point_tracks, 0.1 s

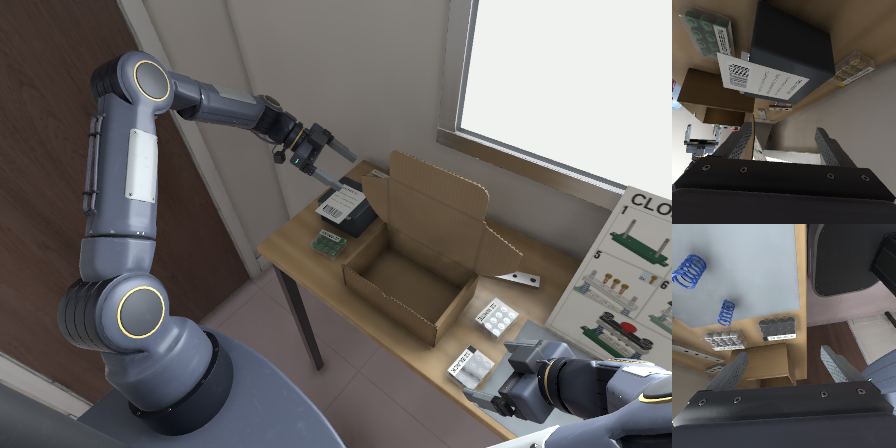R 257 240 635, -33 21 92, -75 54 -39, 104. L 20 -125 919, 82 54 20, 35 -75 56, 90. Base. Camera 745, -11 -67 -74
0: (554.2, 381.3, 0.524)
1: (513.4, 344.2, 0.659)
2: (468.9, 396.4, 0.611)
10: (301.2, 140.7, 0.894)
11: (351.1, 155.1, 0.950)
12: (335.3, 186.3, 0.888)
base: (0.000, 0.000, 0.000)

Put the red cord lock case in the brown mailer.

0: (552.4, 377.9, 0.533)
1: (514.0, 344.6, 0.667)
2: (471.2, 397.3, 0.618)
10: (325.4, 141.2, 0.897)
11: (371.3, 159.9, 0.959)
12: (354.4, 190.3, 0.899)
base: (0.000, 0.000, -0.001)
